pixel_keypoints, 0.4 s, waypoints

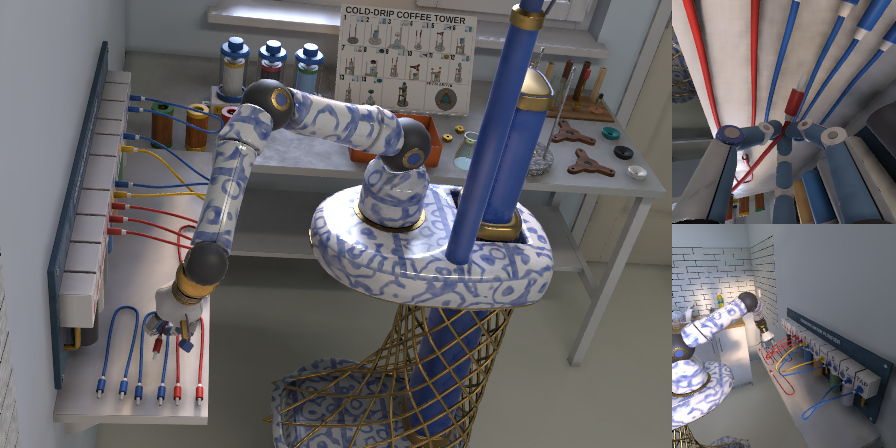R -332 198 1686, -44 51 74, -85 -50 -17, 3, tips 0 -11 144, 7 6 143, -7 5 143. Base. Camera 1253, 14 -79 -59

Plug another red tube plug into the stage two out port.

R353585476337639474331628479t500515492i484489488m518489487 B500500500
